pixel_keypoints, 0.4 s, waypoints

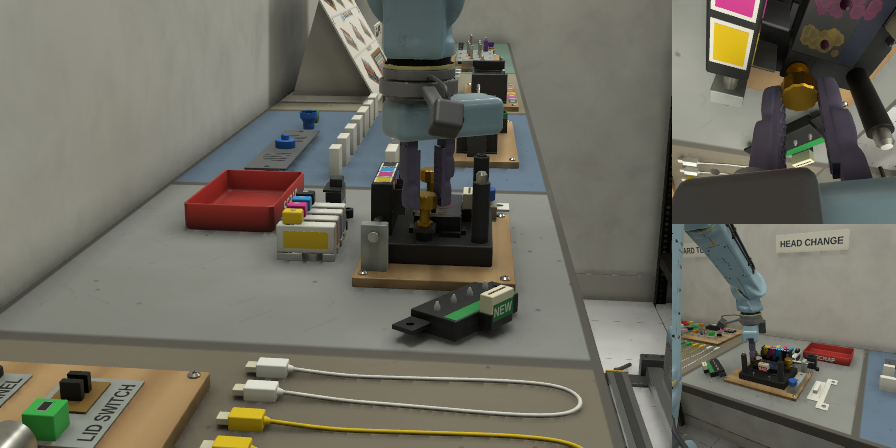R 74 -27 894, 1 96 27, 93 -11 36, 20. Base. Camera 1141, -1 -96 -27

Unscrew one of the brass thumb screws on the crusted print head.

R590258496584462488591449505 B500500500
